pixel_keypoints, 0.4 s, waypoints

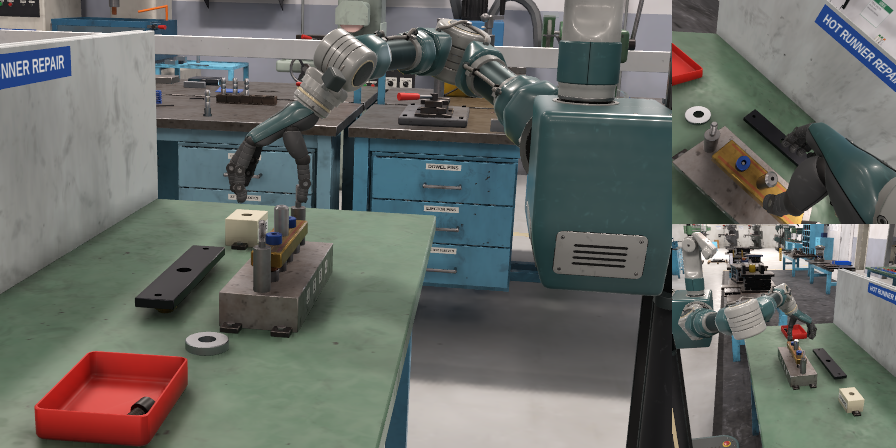R -94 -45 1377, -2 99 17, -100 -1 -3, 73, tips 15 3 124, 21 91 126, 3 91 125, -13 92 122, -27 89 109. Base. Camera 450, 2 -97 -24

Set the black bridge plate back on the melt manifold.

R378339513411461512345459511t500499500i500501500m500500500r500501500l499504498 B500500500
